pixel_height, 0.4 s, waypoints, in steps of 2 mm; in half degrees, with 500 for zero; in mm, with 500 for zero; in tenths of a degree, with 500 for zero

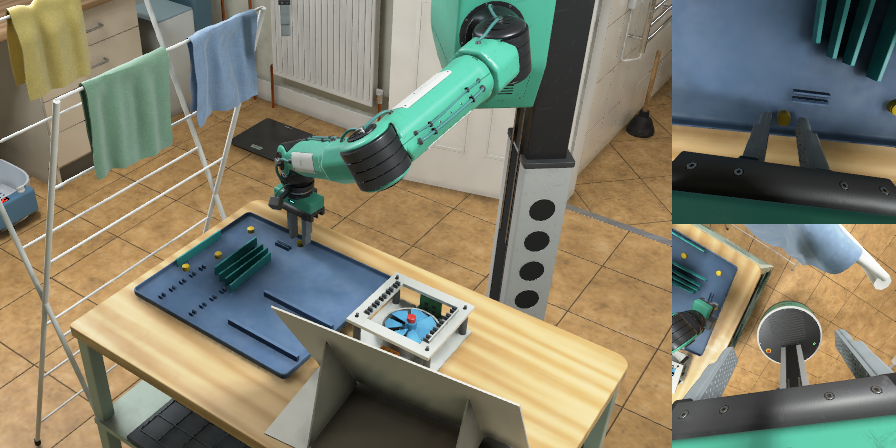R -110 721 1817, 0 100 0, -6 0 100, 110. L -76 1127 1549, 0 100 0, -76 0 65, 28. Base. Camera 2018, 0 58 82, 100 -1 0

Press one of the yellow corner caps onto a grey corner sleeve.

R284019648500500500500 L299239439500500500500 B500500500
